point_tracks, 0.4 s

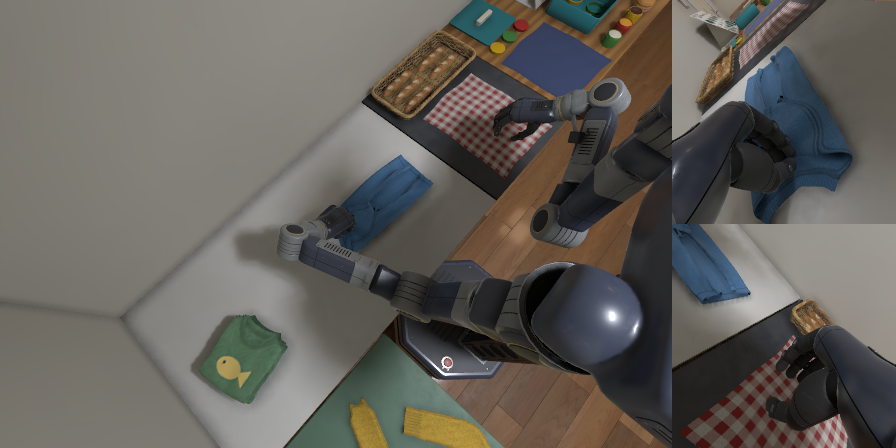R 480 -252 943, -9 30 95, -92 -40 4, 32, tips 15 24 124, 21 70 125, 4 70 125, -13 71 122, -28 73 109. L 26 19 968, 18 23 96, -71 70 -4, 0, tips 16 -42 123, 21 -56 125, 4 -57 124, -13 -56 122, -28 -58 109. Base. Camera 930, -4 -35 -94
0: (533.6, 106.8, 0.829)
1: (514.4, 137.1, 0.942)
2: (497.1, 129.9, 0.944)
3: (0.015, 0.024, 0.124)
4: (0.021, 0.070, 0.125)
5: (0.004, 0.070, 0.125)
6: (-0.013, 0.071, 0.122)
7: (-0.028, 0.073, 0.109)
10: (337.0, 219.7, 0.853)
11: (341.6, 232.0, 0.968)
12: (346.5, 227.1, 0.969)
13: (0.016, -0.042, 0.123)
14: (0.021, -0.056, 0.125)
15: (0.004, -0.057, 0.124)
16: (-0.013, -0.056, 0.122)
17: (-0.028, -0.058, 0.109)
base: (0.000, 0.000, 0.000)

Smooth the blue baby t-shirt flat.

0: (533.5, 106.7, 0.829)
1: (514.3, 137.1, 0.942)
2: (497.0, 129.9, 0.944)
3: (0.015, 0.023, 0.124)
4: (0.021, 0.071, 0.125)
5: (0.004, 0.071, 0.125)
10: (337.5, 219.7, 0.854)
11: (342.1, 231.7, 0.969)
12: (347.0, 226.8, 0.969)
13: (0.020, -0.074, 0.105)
14: (0.020, -0.038, 0.116)
15: (0.005, -0.047, 0.120)
16: (-0.013, -0.053, 0.122)
17: (-0.028, -0.055, 0.109)
